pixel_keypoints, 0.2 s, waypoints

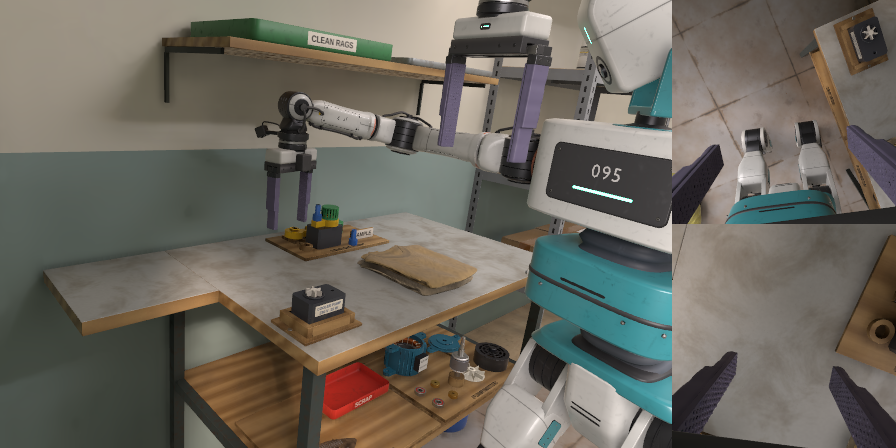R -112 -10 1117, -9 96 27, 56 -17 81, 95. L 199 -110 669, -9 96 27, -46 -29 84, 128. Base. Camera 431, 9 -96 -27

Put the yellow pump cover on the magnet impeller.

R450408542431488540463475543 L655246501 B500500500
